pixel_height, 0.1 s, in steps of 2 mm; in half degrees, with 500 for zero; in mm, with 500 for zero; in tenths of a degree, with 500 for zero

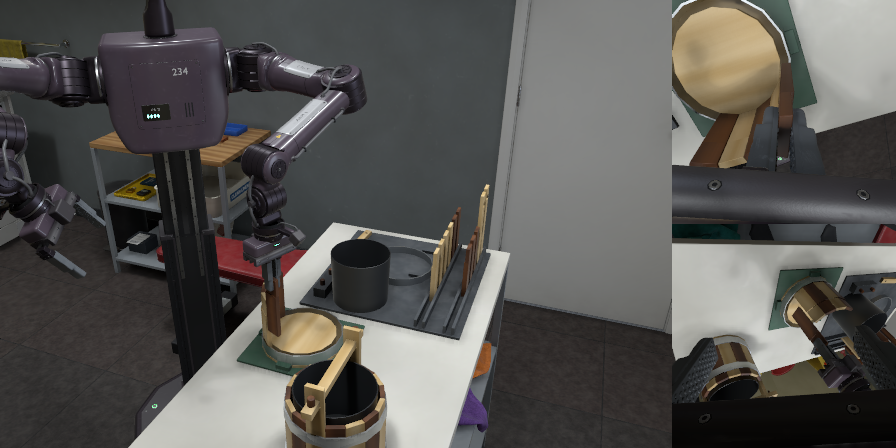R -478 564 1032, 47 82 32, 7 -40 91, 110. L -150 735 1169, 0 100 0, -72 0 -70, 8. Base. Camera 1778, -1 45 89, 100 1 0

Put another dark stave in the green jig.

R087245608 L270293508500498500492 B500500500
